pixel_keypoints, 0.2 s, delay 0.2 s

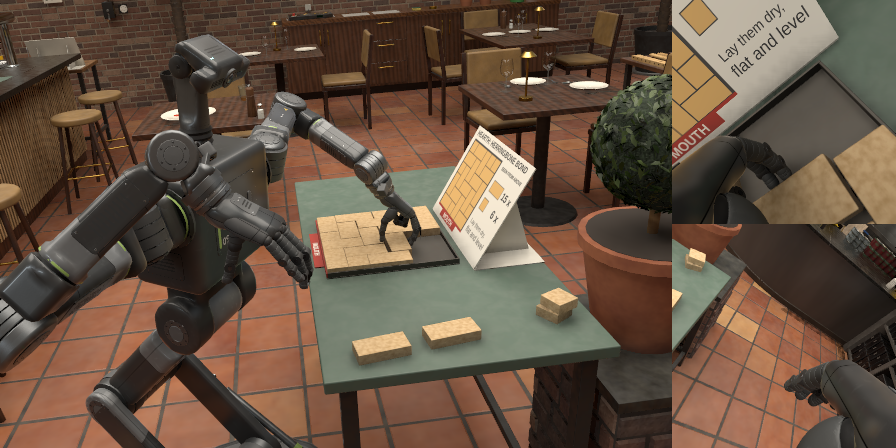R -104 76 916, 7 91 41, 99 -4 -9, 96, tips 15 -12 123, 21 106 124, 4 106 125, -13 107 122, -28 104 102. L 170 41 1719, -14 91 38, -98 -8 -16, 64, tips 15 -7 125, 24 -86 125, 7 -86 125, -10 -40 64, -22 -40 57. Base. Camera 783, -7 -91 -41

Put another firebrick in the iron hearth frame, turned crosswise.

R420464500 L563462500542519500568523499t500500500i499501500m500500500r500500503l500500501 B500500500
